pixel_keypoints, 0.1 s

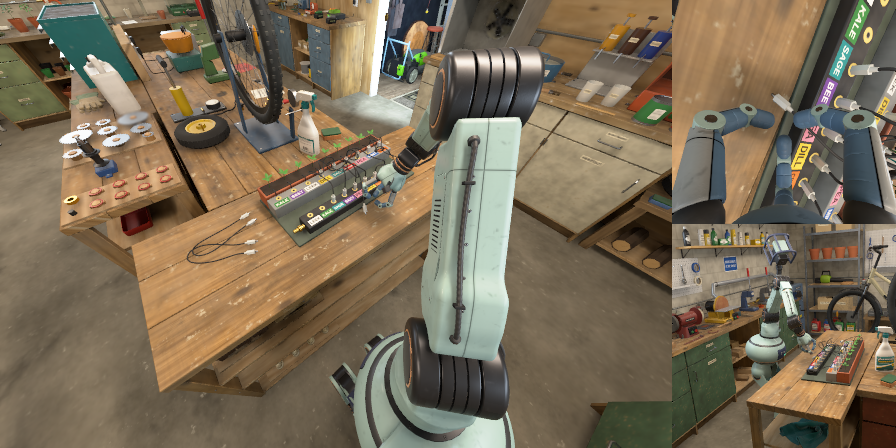R 129 -88 797, -46 56 69, -50 -81 32, 25, tips 0 -20 133, 18 10 133, -18 11 133. Base. Camera 1510, 0 -63 -78

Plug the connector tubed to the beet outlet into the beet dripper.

R551433523534472523529461519t500499500i501500500m500500500 B500500500
